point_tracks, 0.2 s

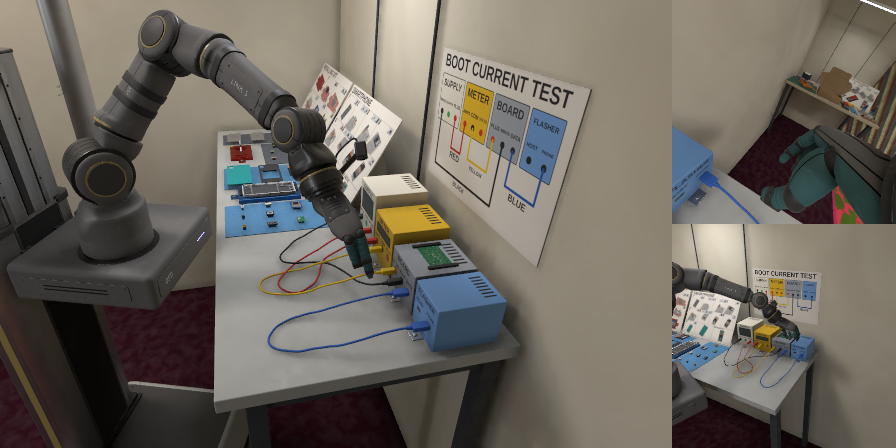R 42 56 626, 34 78 52, 20 48 -85, 23, tips 12 15 104, 13 64 105, 5 37 63. Base. Camera 541, 2 -87 -49
0: (335.6, 194.5, 0.563)
1: (359.5, 253.0, 0.644)
2: (366.8, 269.1, 0.607)
3: (0.012, 0.015, 0.104)
4: (0.013, 0.064, 0.105)
5: (0.005, 0.037, 0.063)
base: (0.000, 0.000, 0.000)

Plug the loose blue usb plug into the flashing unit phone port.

0: (323.8, 177.4, 0.547)
1: (349.4, 239.7, 0.628)
2: (356.2, 255.4, 0.591)
